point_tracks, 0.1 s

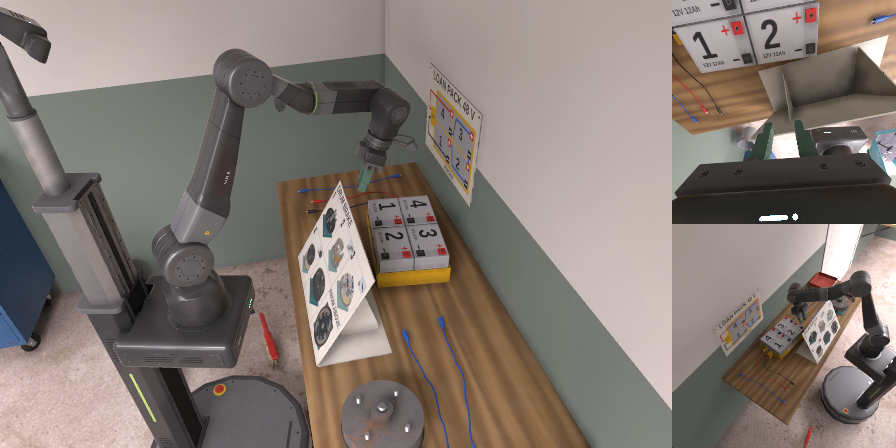R 71 -110 1311, -28 77 58, 0 60 -80, 30. Base. Camera 1013, -6 -79 -61
0: (376.0, 144.0, 1.242)
1: (361.0, 177.4, 1.331)
2: (361.8, 187.3, 1.291)
base: (0.000, 0.000, 0.000)

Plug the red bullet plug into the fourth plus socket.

0: (375.4, 145.6, 1.297)
1: (358.6, 176.8, 1.385)
2: (359.5, 186.4, 1.345)
